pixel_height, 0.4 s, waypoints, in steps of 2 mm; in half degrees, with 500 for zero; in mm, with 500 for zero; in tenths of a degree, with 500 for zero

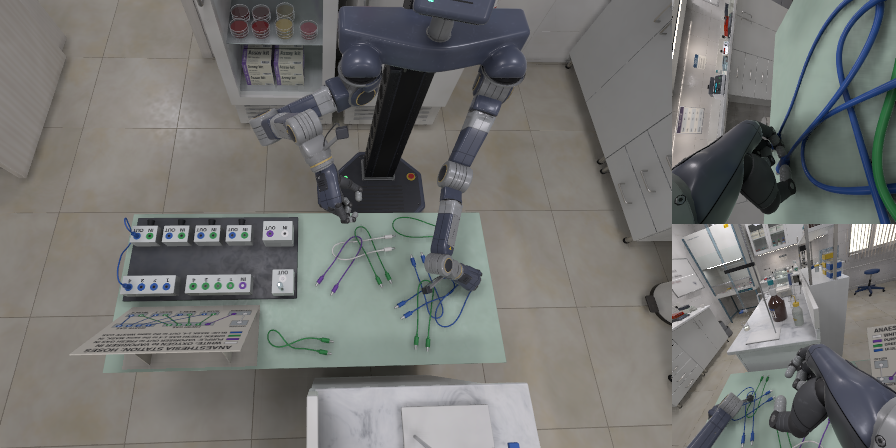R 92 802 350, 74 65 -17, -23 0 -97, 17, tips 17 25 107, 17 69 108, 6 44 74, -10 40 66, -22 39 60. L 515 1221 277, 37 83 43, -76 0 65, 2, tips 18 -34 105, 20 -58 107, 6 -43 72, -10 -40 64, -21 -39 58. Base. Camera 1963, 4 93 36, 100 -4 0

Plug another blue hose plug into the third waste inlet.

R358207580500500500499t499500500i500500500m500500500r500500500l500500500 L467274381500500500498t502484492i502516491m500500495r500500496l501499497 B500500500
